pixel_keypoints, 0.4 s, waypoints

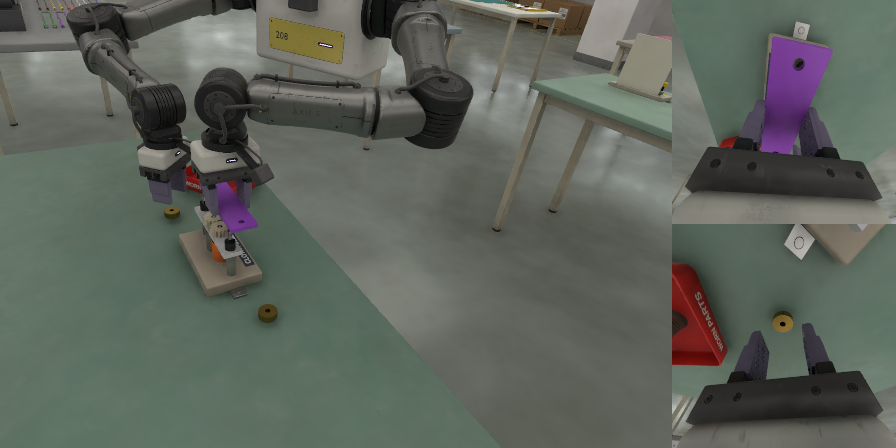R -333 -67 901, -9 83 56, -23 53 -82, 44. L -180 -39 748, -10 83 56, -85 22 -47, 43. Base. Camera 539, 9 -83 -55

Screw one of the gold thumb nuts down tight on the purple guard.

R328375513342446512326469512 L377363509365467511395458504 B500500500
